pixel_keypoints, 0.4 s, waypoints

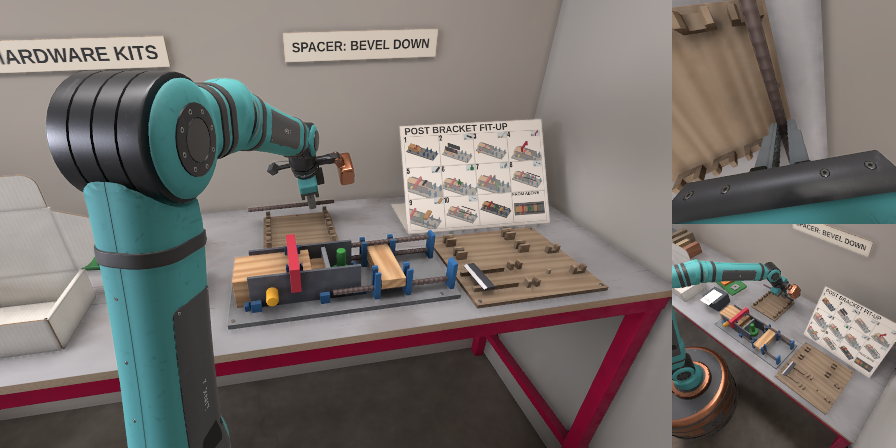R -70 -62 1059, 9 62 78, -17 -76 63, 12. Camera 510, -2 -87 -49

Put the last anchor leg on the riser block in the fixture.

R498412364502468380500460374
